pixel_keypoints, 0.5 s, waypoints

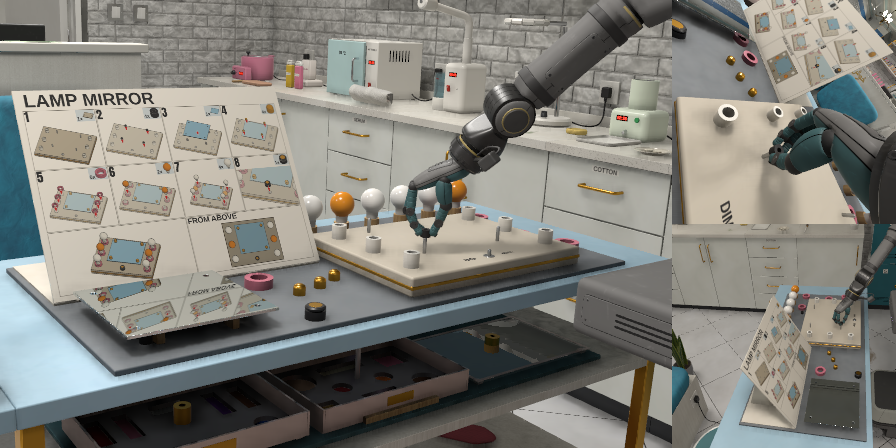R 140 7 1297, -4 97 25, -94 -12 32, 8, tips 13 30 104, 20 50 105, 5 50 105. Base. Camera 1234, 4 -97 -24

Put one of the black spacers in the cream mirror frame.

R594405504595521504583519502t501510497i499494498m501495498 B500500500
